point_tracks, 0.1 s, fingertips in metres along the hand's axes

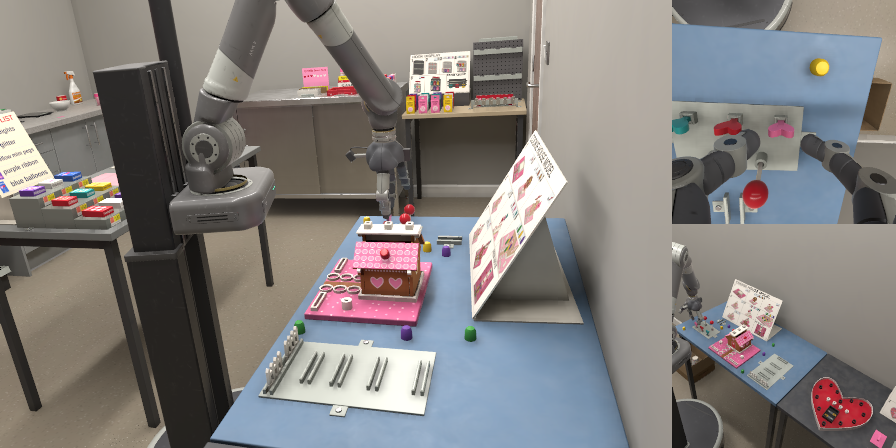R 139 -51 1474, 9 92 37, 26 -38 88, 40, tips 0 -36 176, 30 124 157, 0 27 178, -30 124 157. Base. Camera 546, -9 -93 -34
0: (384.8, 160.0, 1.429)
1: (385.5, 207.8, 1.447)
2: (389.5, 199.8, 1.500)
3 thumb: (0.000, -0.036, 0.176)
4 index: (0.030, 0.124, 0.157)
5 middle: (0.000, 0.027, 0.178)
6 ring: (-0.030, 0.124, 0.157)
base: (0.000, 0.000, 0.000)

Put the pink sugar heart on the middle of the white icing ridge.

0: (384.5, 160.0, 1.428)
1: (385.6, 207.3, 1.449)
2: (389.2, 200.2, 1.496)
3 thumb: (0.000, -0.030, 0.175)
4 index: (0.030, 0.123, 0.158)
5 middle: (0.000, 0.022, 0.176)
6 ring: (-0.030, 0.123, 0.158)
